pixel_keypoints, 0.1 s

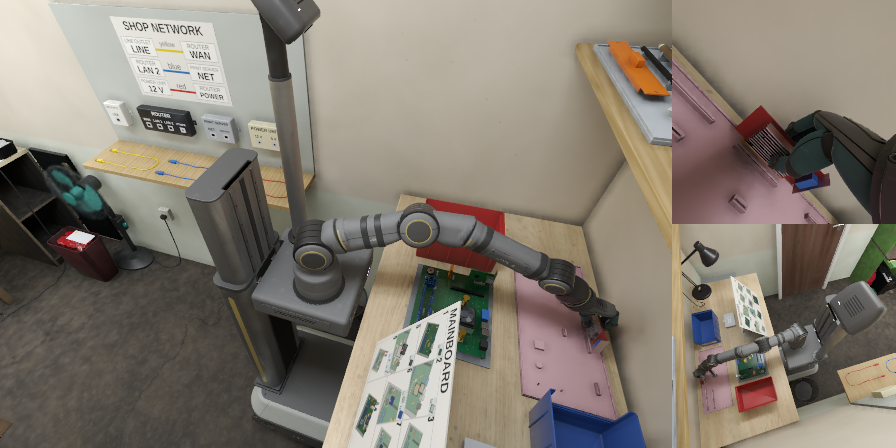R 626 245 835, 23 74 63, 94 0 -35, 7, tips 12 29 105, 20 49 105, 5 49 105. Base. Camera 839, -3 -72 -69

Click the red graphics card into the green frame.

R772587462755634464765633469t503525489i497490496m499488494 B500500500
